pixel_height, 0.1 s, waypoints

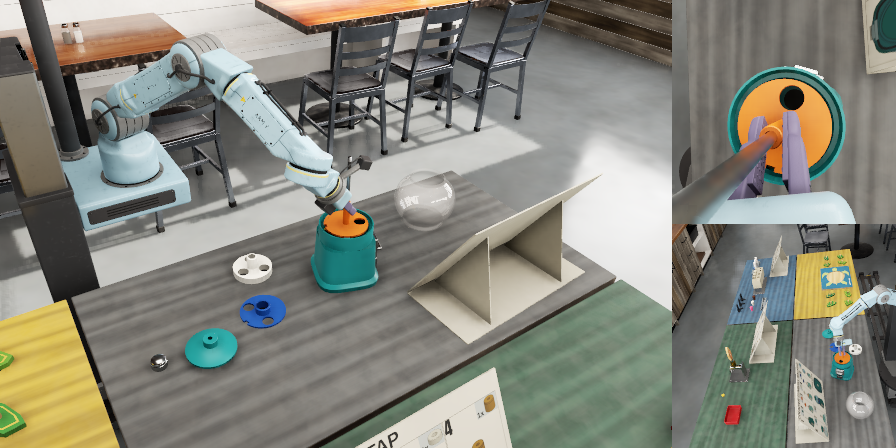R 53 694 1031, 46 79 41, 67 0 -75, 14. Base. Camera 879, 2 58 81, 100 -3 0

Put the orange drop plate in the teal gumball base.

R348211179500499501486 B500500500
